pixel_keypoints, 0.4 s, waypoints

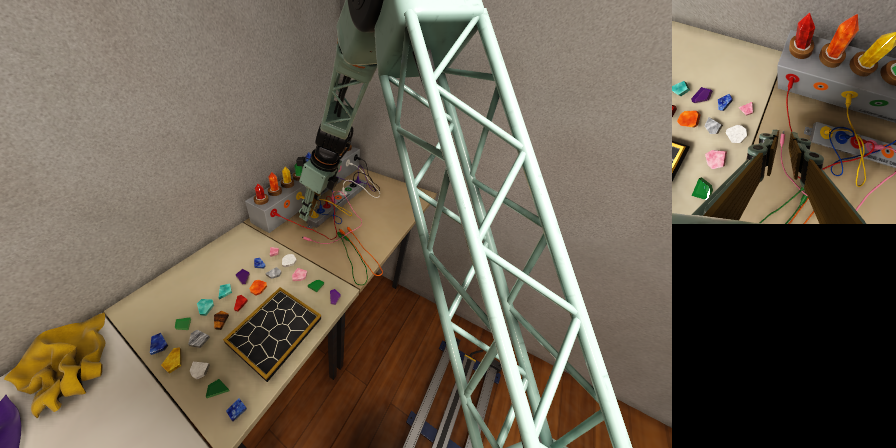R -109 -44 1027, -30 62 72, 45 -57 68, 22. Base. Head -2 40. Camera 774, 0 -77 -64

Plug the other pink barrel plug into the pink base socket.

R479488580469521574474512572 B500500500
